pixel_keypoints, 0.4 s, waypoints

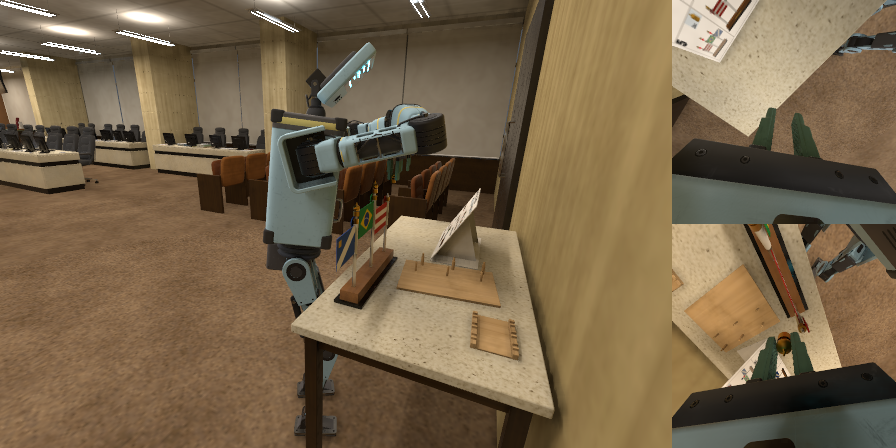R 220 -181 1212, -1 95 30, -80 -19 58, 20. L 346 -281 1606, -2 95 31, -100 1 -9, 24. Base. Camera 568, 2 -95 -31

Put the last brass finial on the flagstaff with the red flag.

R553391538555437543548437533 L569380500563416500571416500 B500500500
